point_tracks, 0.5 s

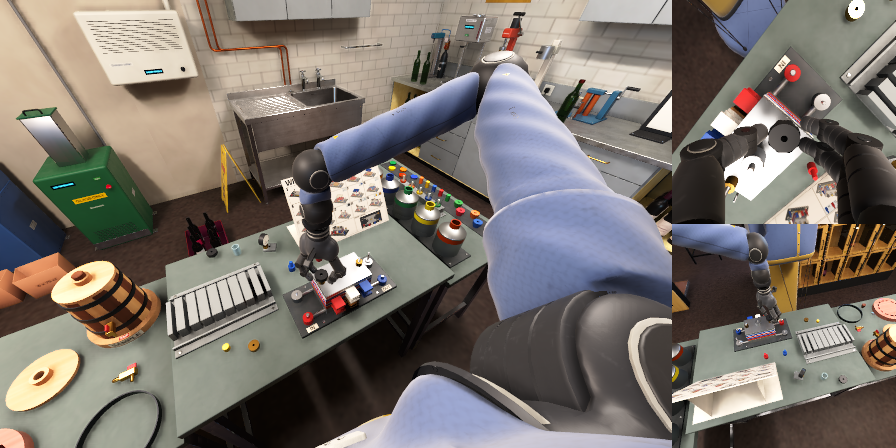R -46 157 754, 0 74 67, -93 -25 27, 41, tips 0 -33 176, 15 30 178, -15 31 178. Base. Camera 776, 0 -74 -67
0: (318.2, 247.9, 0.674)
1: (329.2, 277.2, 0.746)
2: (311.1, 271.2, 0.763)
3: (0.000, -0.033, 0.176)
4: (0.015, 0.030, 0.178)
5: (-0.015, 0.031, 0.178)
base: (0.000, 0.000, 0.000)

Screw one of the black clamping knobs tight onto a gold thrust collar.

0: (318.3, 247.7, 0.674)
1: (328.7, 269.6, 0.767)
2: (311.5, 278.4, 0.743)
3: (0.000, -0.032, 0.176)
